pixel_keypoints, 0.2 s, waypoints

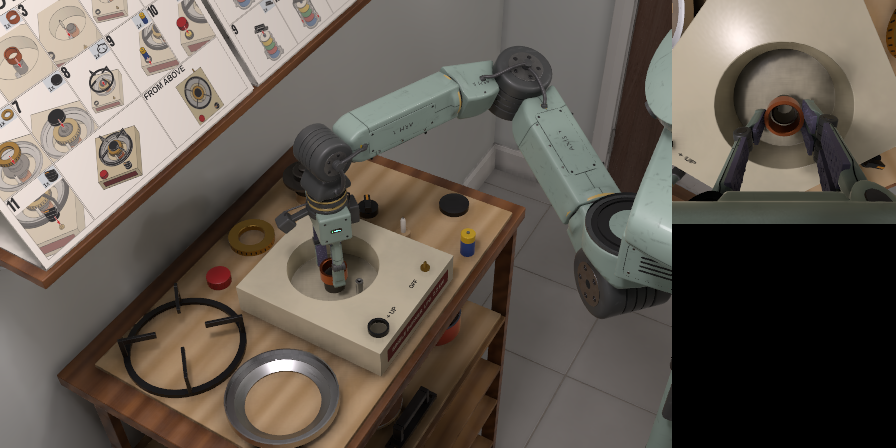R -4 70 1515, 7 72 69, -29 -65 71, 45. Base. Camera 1172, -7 -72 -69

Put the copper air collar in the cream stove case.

R493492506501586508492553503 B501500500
